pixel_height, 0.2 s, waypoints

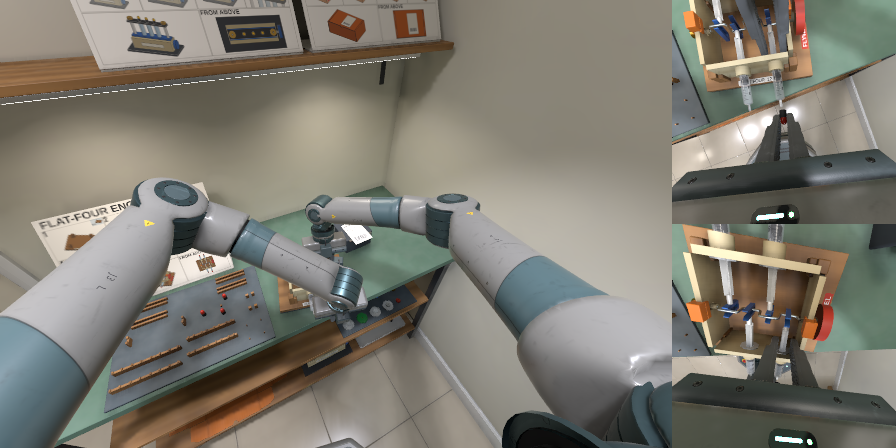R -29 710 482, 5 97 -25, 97 1 23, 21. L 1 704 354, -6 97 25, 97 0 22, 12. Base. Head -13 43. Camera 784, 0 69 73, 100 0 0

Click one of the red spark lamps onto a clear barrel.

R326280074499500500500 L334314078500500500488
